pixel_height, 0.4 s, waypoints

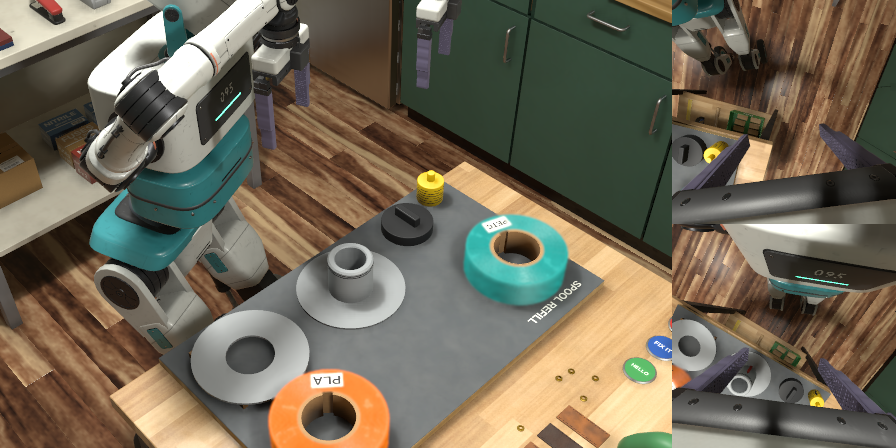R -109 941 1298, 0 100 0, 40 0 92, 128. L 185 1017 1590, 0 100 0, 40 0 92, 128. Base. Camera 1203, -1 68 73, 100 2 0

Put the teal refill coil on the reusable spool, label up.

B507500487
